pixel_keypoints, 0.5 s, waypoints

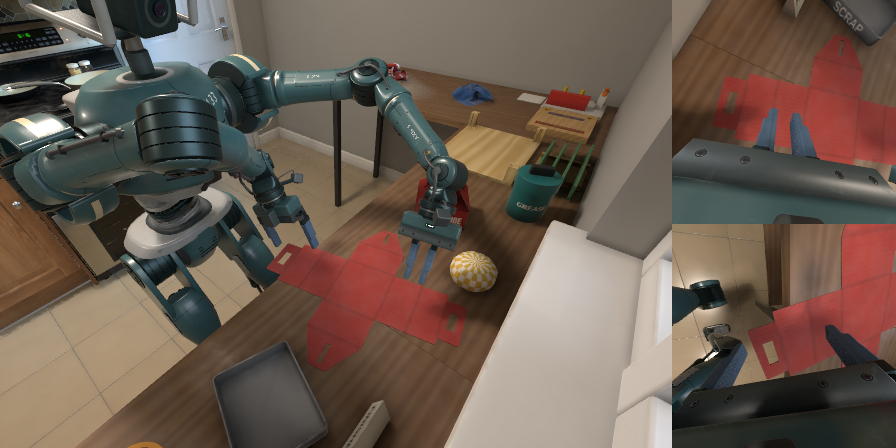R -102 44 782, 33 81 49, 83 0 -56, 110. L 162 103 644, -25 95 18, -89 -30 35, 19. Base. Camera 583, -2 -76 -65

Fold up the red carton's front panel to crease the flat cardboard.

R444487539 L595507534569583531586593532 B500500500
